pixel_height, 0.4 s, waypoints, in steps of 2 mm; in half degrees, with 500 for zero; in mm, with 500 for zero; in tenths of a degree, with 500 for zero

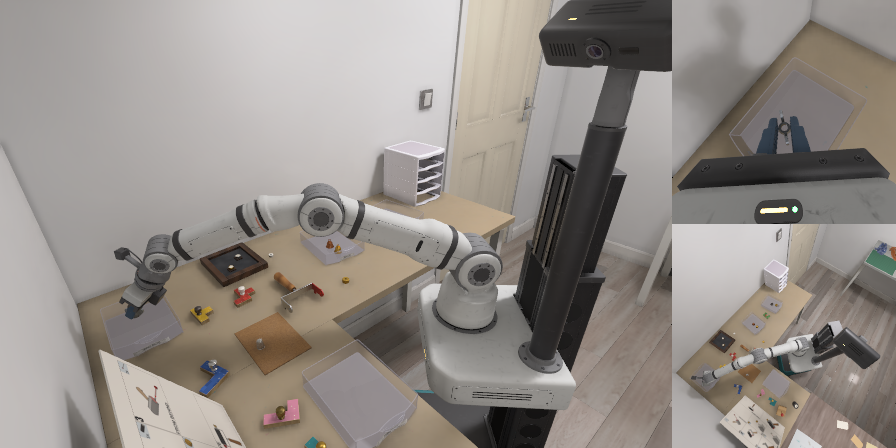R -542 607 735, -58 80 11, 19 1 98, 17. Base. Camera 1489, -2 46 89, 100 4 0

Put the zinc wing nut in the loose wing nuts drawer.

R140319422500501500483 B500500500
